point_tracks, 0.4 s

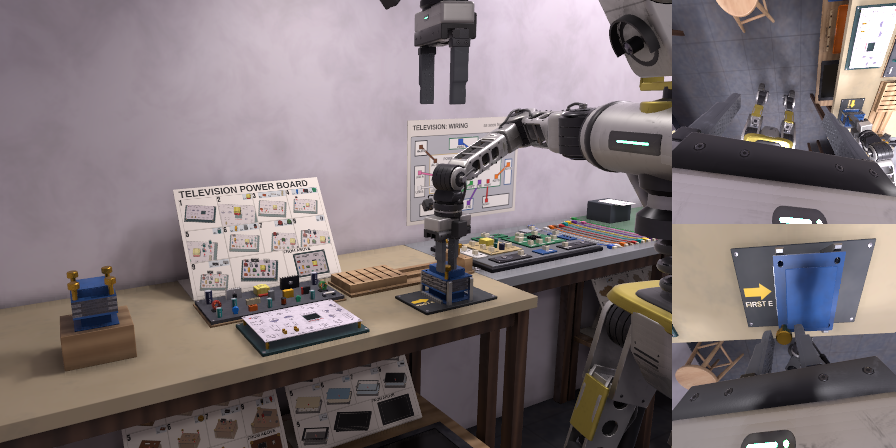R 261 98 1325, 2 98 22, 79 -14 59, 29. L 152 -186 813, 2 98 22, -19 -21 96, 110. Base. Camera 489, -2 -98 -22
0: (447.0, 214.6, 1.299)
1: (438.6, 266.4, 1.310)
2: (452.5, 262.5, 1.339)
10: (441.9, 6.9, 0.787)
11: (424.8, 95.2, 0.875)
12: (458.0, 94.3, 0.750)
base: (0.000, 0.000, 0.000)

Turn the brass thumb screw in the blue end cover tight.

0: (447.0, 214.6, 1.298)
1: (448.4, 267.5, 1.301)
2: (442.9, 261.5, 1.348)
10: (442.0, 6.6, 0.786)
11: (424.9, 94.9, 0.875)
12: (458.0, 93.9, 0.750)
